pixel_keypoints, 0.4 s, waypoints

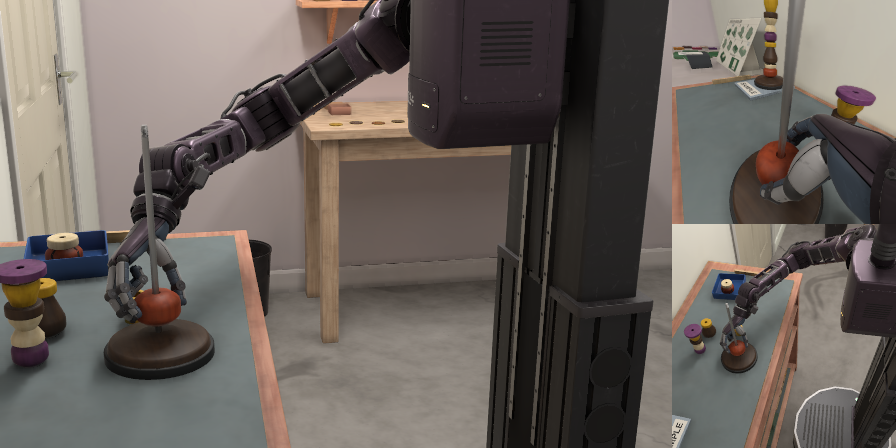R -225 101 1058, 39 91 -15, -74 21 -64, 52, tips 13 6 105, 19 70 105, 5 71 105, -8 36 47, -18 35 42. Base. Camera 1359, 0 -95 -30

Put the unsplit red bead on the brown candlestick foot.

R288505504343624502298645507t500502500i500500500m500500500r500499500l500500500 B500500500
